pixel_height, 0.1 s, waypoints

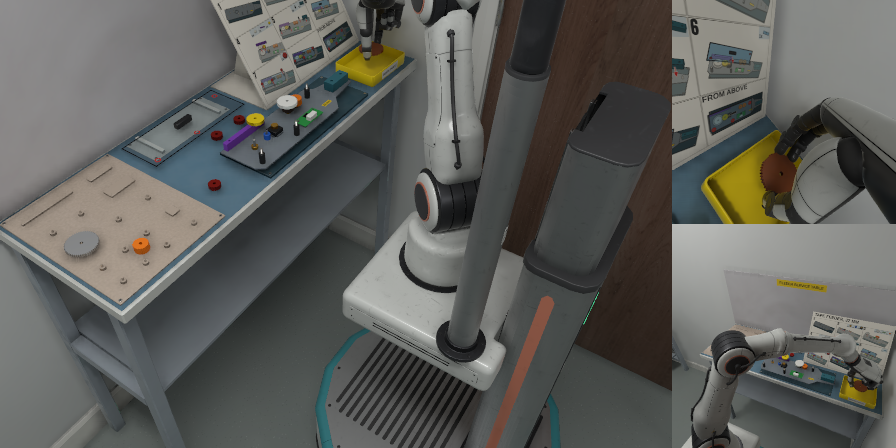R 90 810 1491, 0 100 1, 23 -1 97, 54, tips 21 28 176, 33 102 178, 8 104 178, -14 60 80, -31 59 73. Base. Camera 872, 0 70 71, 100 0 0

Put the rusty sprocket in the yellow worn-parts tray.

R369050046500500500486t502528494i499487497m500486496r500500500l501500500 B500500500
